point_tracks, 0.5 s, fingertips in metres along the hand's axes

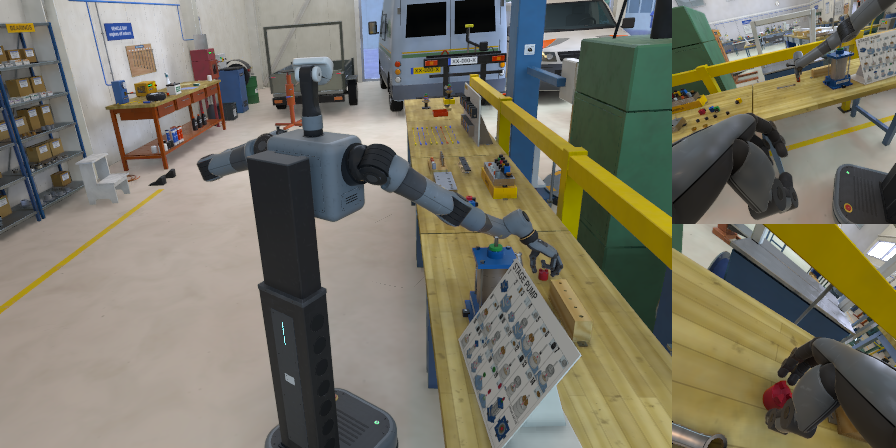R 761 170 1812, 7 92 38, 93 8 -36, 45, tips 17 16 123, 26 78 124, 6 77 125, -13 40 67. L -150 -151 2100, 6 100 -5, -100 6 4, 10, tips 18 -28 108, 26 -65 109, 6 -44 74, -13 -40 67. Base. Camera 933, -7 -92 -38
0: (546.0, 239.7, 1.766)
1: (533.4, 268.5, 1.823)
2: (552.5, 270.5, 1.801)
3 thumb: (0.017, 0.016, 0.123)
4 index: (0.026, 0.078, 0.124)
5 middle: (0.006, 0.077, 0.125)
6 ring: (-0.013, 0.040, 0.067)
10: (298.3, 159.4, 2.107)
11: (296.2, 187.6, 2.101)
12: (303.3, 187.1, 2.100)
13 thumb: (0.018, -0.028, 0.108)
14 index: (0.026, -0.065, 0.109)
15 middle: (0.006, -0.044, 0.074)
16 ring: (-0.013, -0.040, 0.067)
base: (0.000, 0.000, 0.000)

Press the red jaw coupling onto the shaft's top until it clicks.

0: (545.7, 241.4, 1.769)
1: (535.6, 270.4, 1.823)
2: (549.8, 271.9, 1.806)
3 thumb: (0.017, 0.024, 0.123)
4 index: (0.026, 0.069, 0.124)
5 middle: (0.006, 0.067, 0.125)
10: (298.3, 159.4, 2.107)
11: (296.2, 187.6, 2.101)
12: (303.3, 187.2, 2.100)
16 ring: (-0.013, -0.040, 0.066)
